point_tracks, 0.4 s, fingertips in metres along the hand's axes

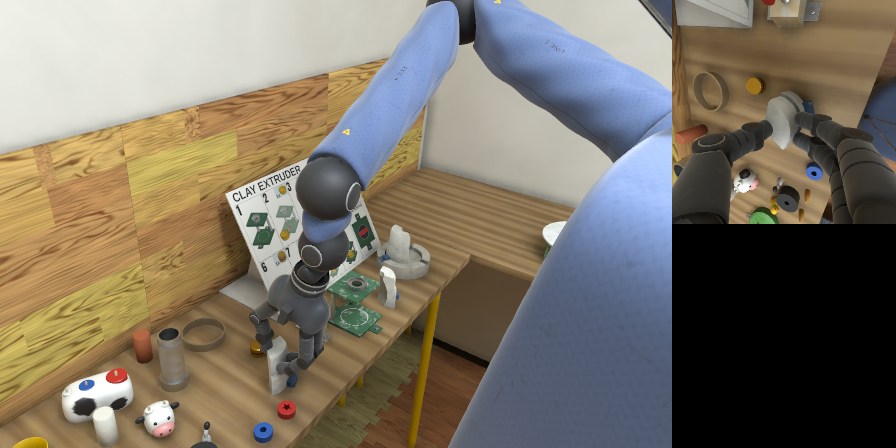R -104 229 934, -32 75 58, 80 54 -25, 25, tips 0 -24 177, 15 23 178, -15 23 178. Camera 721, 4 -88 -47
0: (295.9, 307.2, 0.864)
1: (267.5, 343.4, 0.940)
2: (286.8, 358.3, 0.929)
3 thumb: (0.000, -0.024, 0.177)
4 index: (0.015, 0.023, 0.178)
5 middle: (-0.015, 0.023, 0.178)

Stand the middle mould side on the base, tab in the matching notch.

0: (296.1, 308.4, 0.865)
1: (271.5, 347.4, 0.939)
2: (283.1, 356.5, 0.932)
3 thumb: (0.000, -0.008, 0.169)
4 index: (0.015, 0.011, 0.174)
5 middle: (-0.015, 0.012, 0.174)
